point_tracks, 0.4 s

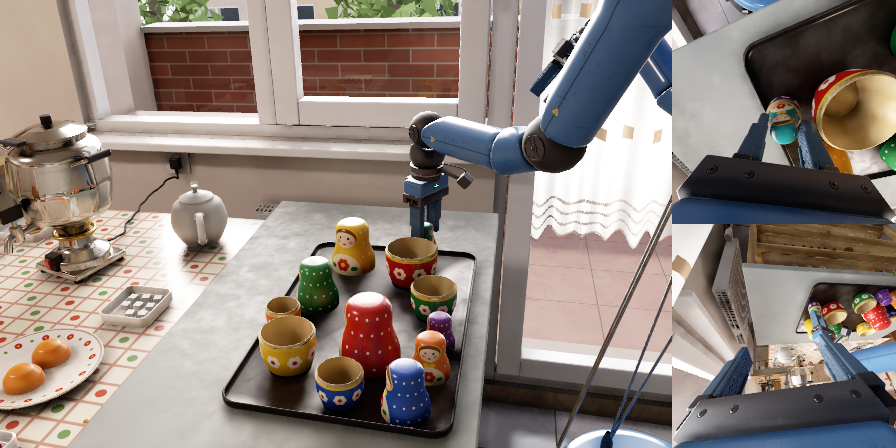R 457 -284 1378, -57 75 34, 1 42 -91, 94. L 194 11 1362, 4 90 44, -71 33 -62, 43. Base. Camera 676, -5 -91 -42
0: (581.5, 47.7, 1.337)
1: (535.3, 87.8, 1.429)
2: (551.3, 100.0, 1.326)
10: (425.5, 176.7, 1.310)
11: (415.0, 233.0, 1.343)
12: (433.0, 223.3, 1.382)
base: (0.000, 0.000, 0.000)

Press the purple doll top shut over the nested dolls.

0: (581.7, 47.7, 1.336)
1: (535.4, 87.8, 1.429)
2: (551.4, 100.0, 1.326)
10: (426.2, 163.3, 1.288)
11: (412.8, 221.9, 1.317)
12: (436.2, 210.4, 1.364)
